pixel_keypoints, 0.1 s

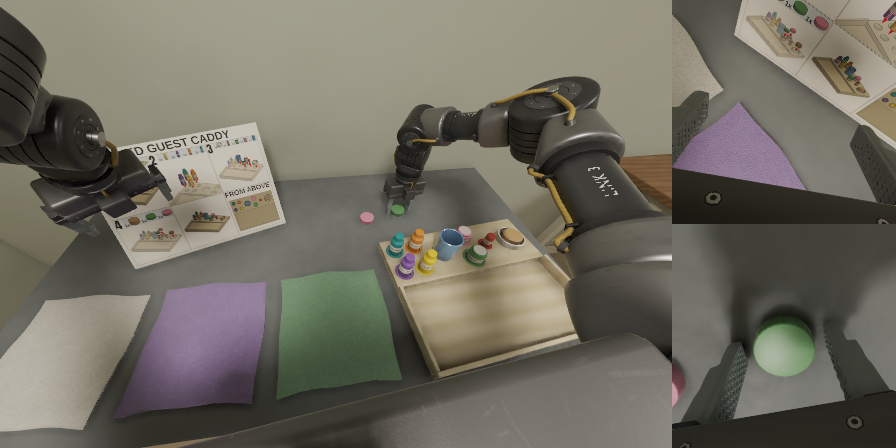R 206 -51 763, 0 66 75, 97 -17 15, 60. L -365 -25 409, -35 32 88, 69 -54 48, 110. Base. Head -11 49. Camera 555, 0 -66 -75

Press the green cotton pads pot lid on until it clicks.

R569433499 L257427500 B500500500
